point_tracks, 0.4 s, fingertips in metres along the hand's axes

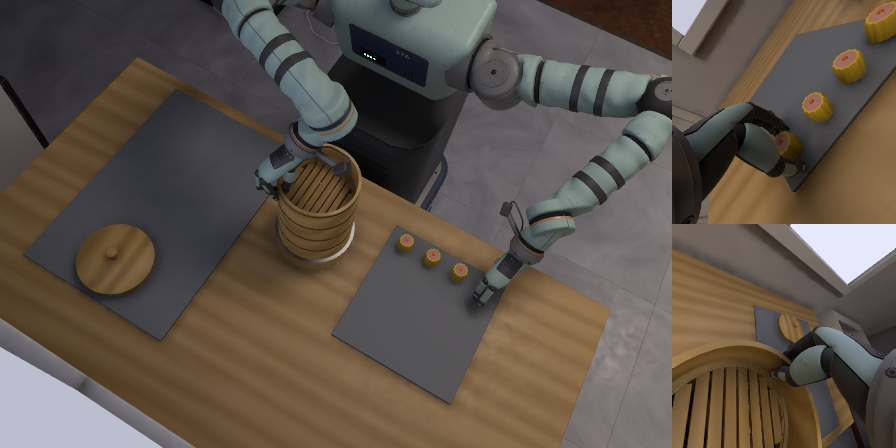R -101 -56 1035, -1 46 89, -95 27 -15, 0, tips 14 34 104, 18 45 106, 3 44 104. L 306 128 1183, -7 44 89, 64 -66 38, 44, tips 13 -11 105, 17 -68 106, 3 -68 105. Base. Camera 1916, 7 -44 -89
0: (272.2, 153.4, 0.929)
1: (283.5, 190.0, 1.037)
2: (272.7, 192.9, 1.034)
3 thumb: (0.014, 0.034, 0.104)
4 index: (0.018, 0.045, 0.106)
5 middle: (0.003, 0.044, 0.104)
10: (505.1, 263.3, 1.075)
11: (494.0, 274.8, 1.195)
12: (476.8, 297.0, 1.171)
13 thumb: (0.013, -0.011, 0.105)
14 index: (0.017, -0.068, 0.106)
15 middle: (0.003, -0.068, 0.105)
base: (0.000, 0.000, 0.000)

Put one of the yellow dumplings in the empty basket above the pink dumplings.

0: (272.2, 153.5, 0.929)
1: (283.7, 190.0, 1.037)
2: (272.8, 193.0, 1.034)
3 thumb: (0.016, 0.045, 0.100)
4 index: (0.017, 0.038, 0.104)
5 middle: (0.003, 0.041, 0.103)
10: (504.4, 263.1, 1.075)
11: (491.6, 276.9, 1.192)
12: (478.0, 294.3, 1.173)
13 thumb: (0.013, -0.020, 0.105)
14 index: (0.017, -0.059, 0.106)
15 middle: (0.003, -0.059, 0.105)
